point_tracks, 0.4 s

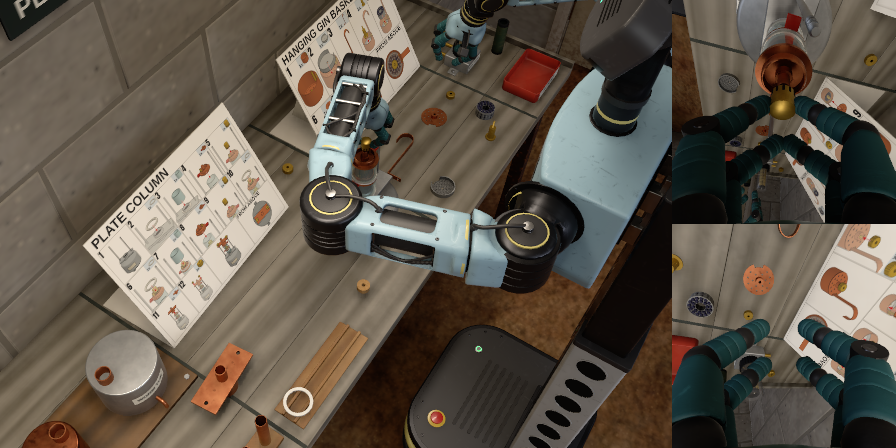R 257 -390 1642, -22 34 91, -95 -27 -13, 22, tips 19 -19 131, 19 19 131, -19 19 131, -19 -19 131. L 64 -181 1450, 9 34 94, -94 -27 19, 14, tips 18 14 131, 19 -16 131, -19 -6 128, -19 6 128. Base. Camera 1358, 0 -58 -82
0: (468.9, 19.2, 1.532)
1: (456.8, 53.5, 1.645)
2: (439.7, 48.0, 1.639)
3: (0.019, -0.019, 0.131)
4: (0.019, 0.019, 0.131)
5: (-0.019, 0.019, 0.131)
6: (-0.019, -0.019, 0.131)
10: (364.0, 102.7, 1.338)
11: (359.0, 130.4, 1.453)
12: (375.2, 134.6, 1.447)
13: (0.018, 0.014, 0.131)
14: (0.019, -0.016, 0.131)
15: (-0.019, -0.006, 0.128)
16: (-0.019, 0.006, 0.128)
base: (0.000, 0.000, 0.000)

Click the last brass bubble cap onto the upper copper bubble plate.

0: (468.7, 19.2, 1.533)
1: (456.7, 53.5, 1.645)
2: (439.5, 47.9, 1.640)
10: (363.6, 104.1, 1.338)
11: (361.8, 132.4, 1.452)
12: (371.5, 135.0, 1.448)
13: (0.018, 0.004, 0.127)
14: (0.019, 0.000, 0.124)
15: (-0.019, 0.001, 0.125)
16: (-0.019, -0.001, 0.125)
